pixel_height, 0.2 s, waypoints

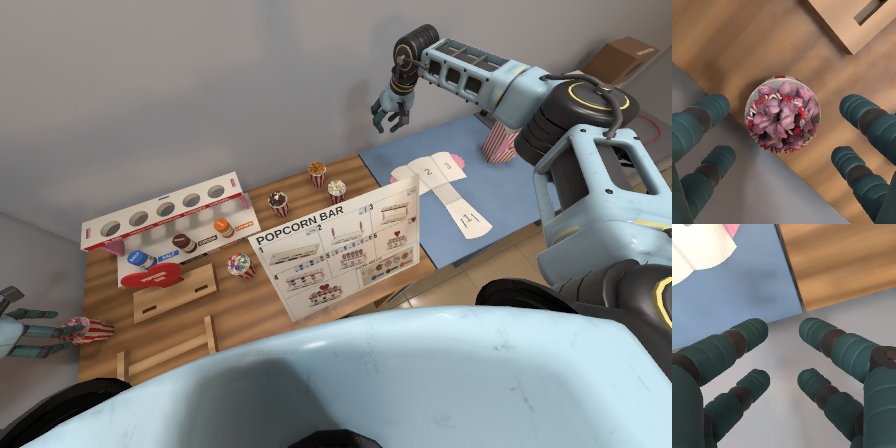R 151 445 580, -5 97 26, -99 -2 -11, 17, tips 19 -17 131, 19 17 131, -19 17 131, -19 -17 131. L -630 559 30, 6 99 16, 94 0 -34, 64, tips 19 40 131, 19 -40 131, -19 -40 131, -19 40 131. Base. Head -13 62. Camera 685, 0 88 47, 100 0 0

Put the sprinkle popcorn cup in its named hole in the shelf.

R386123240500500500499t500500500i500500500m500500500r500500500 L077331075501500500501t499500500i500500500m500500500r500501500
